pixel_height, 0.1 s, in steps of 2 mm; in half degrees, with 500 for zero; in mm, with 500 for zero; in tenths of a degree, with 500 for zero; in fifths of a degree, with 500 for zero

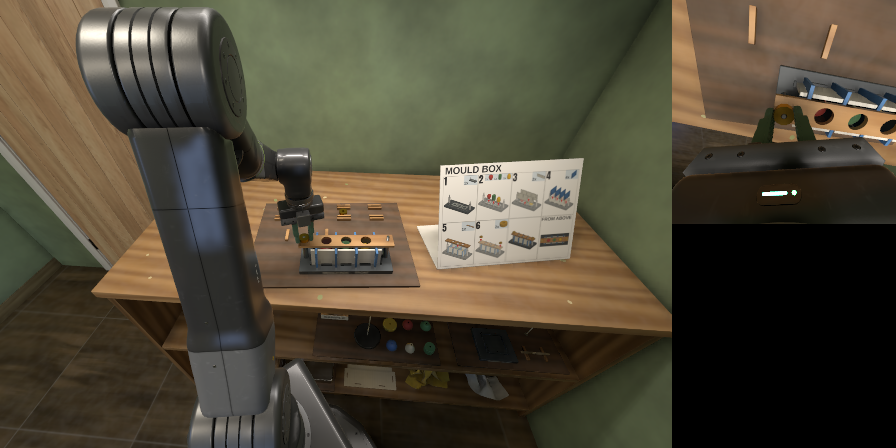R -90 530 536, 0 100 0, 96 0 27, 27. Base. Head -34 42. Camera 1489, 0 67 74, 100 0 0

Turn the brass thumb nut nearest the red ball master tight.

R303236480500500500515 B500500500
